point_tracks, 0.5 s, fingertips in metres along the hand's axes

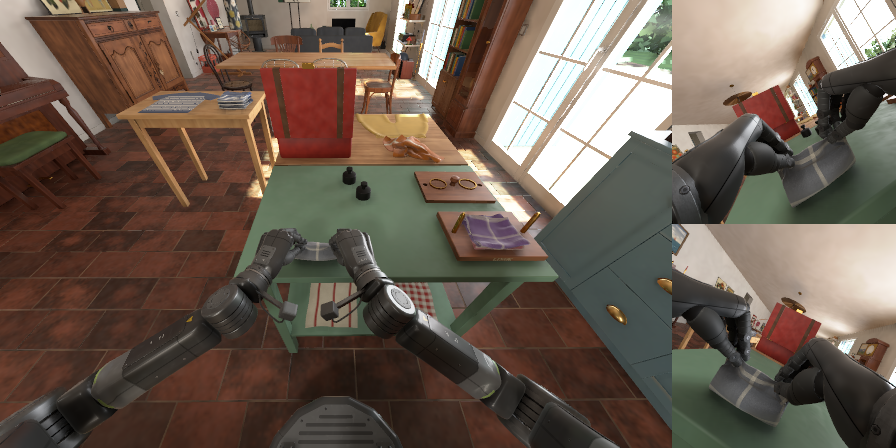R -5 51 567, -36 -1 93, -13 -99 -6, 0, tips 14 38 125, 20 50 126, 4 49 126, -13 47 122, -28 49 109. L -88 51 566, 36 -1 93, -13 99 6, 0, tips 15 -39 126, 20 -53 126, 3 -51 127, -13 -46 122, -28 -49 109. Base. Head 0 40. Camera 528, 0 -70 -71
0: (354.0, 248.8, 0.455)
1: (333.5, 247.1, 0.568)
2: (332.5, 239.3, 0.567)
3 thumb: (0.014, 0.038, 0.125)
4 index: (0.020, 0.050, 0.126)
5 middle: (0.004, 0.049, 0.126)
6 ring: (-0.013, 0.047, 0.122)
7 little: (-0.028, 0.049, 0.109)
10: (270.3, 248.8, 0.454)
11: (299.9, 247.1, 0.567)
12: (300.9, 239.3, 0.566)
13 thumb: (0.015, -0.039, 0.126)
14 index: (0.020, -0.053, 0.126)
15 middle: (0.003, -0.051, 0.127)
16 ring: (-0.013, -0.046, 0.122)
17 little: (-0.028, -0.049, 0.109)
base: (0.000, 0.000, 0.000)
head: (-0.001, 0.700)

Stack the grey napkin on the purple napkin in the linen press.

0: (361.4, 179.4, 0.446)
1: (339.3, 203.3, 0.553)
2: (338.2, 195.7, 0.557)
3 thumb: (0.017, 0.058, 0.118)
4 index: (0.019, 0.038, 0.121)
5 middle: (0.004, 0.044, 0.123)
7 little: (-0.027, 0.050, 0.110)
10: (277.4, 179.5, 0.446)
11: (305.8, 203.3, 0.552)
12: (307.1, 195.6, 0.556)
13 thumb: (0.017, -0.066, 0.117)
14 index: (0.020, -0.039, 0.122)
15 middle: (0.005, -0.044, 0.123)
17 little: (-0.028, -0.050, 0.109)
